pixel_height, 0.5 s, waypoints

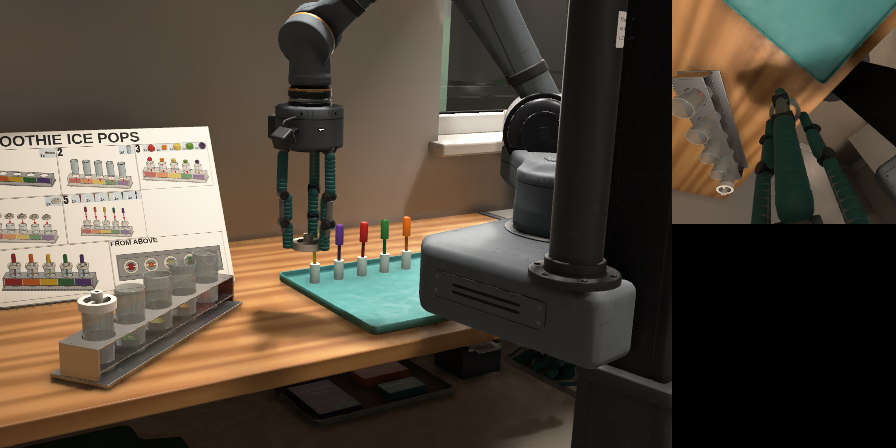R -36 304 1207, 0 100 -1, 94 0 34, 48. Base. Camera 445, 0 23 97, 100 -2 0

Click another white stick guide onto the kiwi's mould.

R176241152500469541488 B500500500
